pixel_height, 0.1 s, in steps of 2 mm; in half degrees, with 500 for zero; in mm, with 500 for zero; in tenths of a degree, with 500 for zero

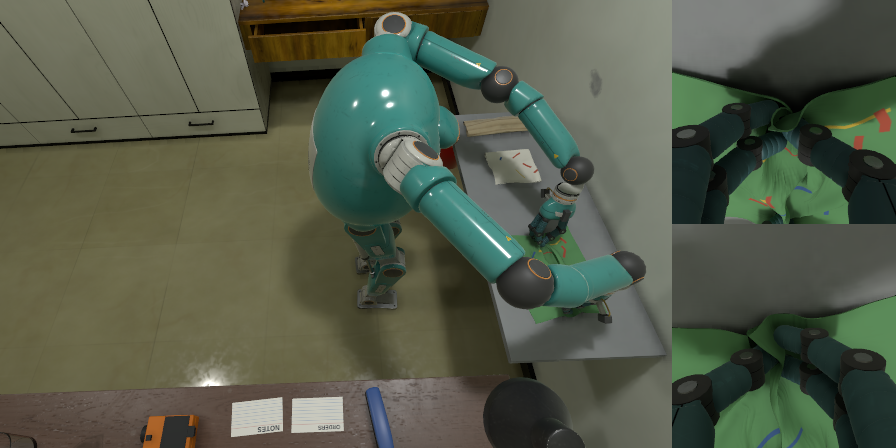R 572 993 345, -2 100 0, -100 -2 -5, 0, tips 0 -11 146, 12 1 146, -12 1 147. L 559 990 547, -6 95 -31, 100 8 4, 0, tips 0 7 146, 12 -11 147, -12 -5 147. Base. Camera 1840, -4 85 53, 100 5 0

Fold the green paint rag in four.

R568306422500500501500t500523487i500484491m500483490 L542239423500500499500t500487493i500509496m500511495 B500500500
